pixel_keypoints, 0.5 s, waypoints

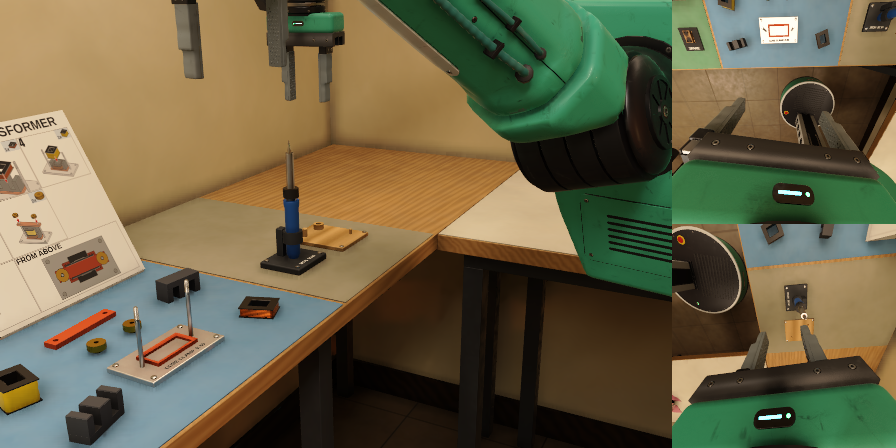R -45 -204 1151, 2 95 31, -91 -11 39, 48. L -106 -176 796, 2 95 32, 66 -25 71, 110. Base. Camera 466, -2 -95 -32

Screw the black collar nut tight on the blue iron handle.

done
